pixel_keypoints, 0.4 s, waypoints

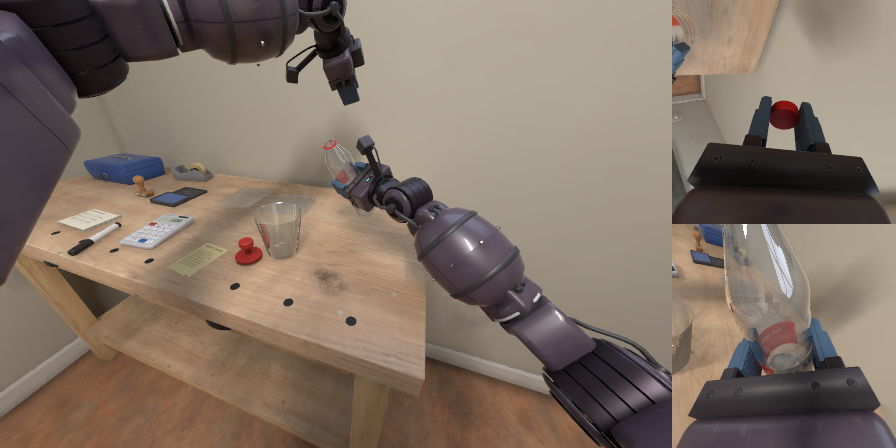R 28 -109 548, -60 -37 71, 67 -72 19, 55. L 32 -306 530, 34 34 88, -3 -93 37, 31. Camera 337, 0 -86 -50

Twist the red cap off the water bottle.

R533449494492446514507410484 L492218499511294490512303512
